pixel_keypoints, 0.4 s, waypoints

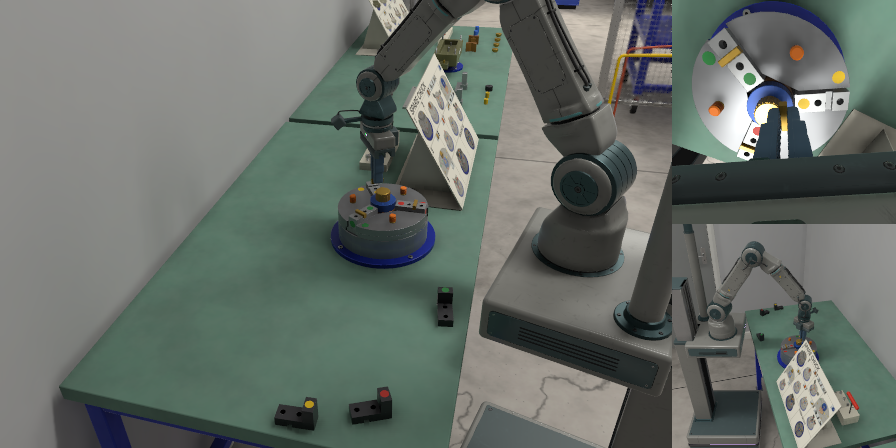R 94 -109 1398, 3 84 54, -25 -52 82, 7. Base. Camera 1679, -4 -84 -55

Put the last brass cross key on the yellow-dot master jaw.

R536358545538429545535424541
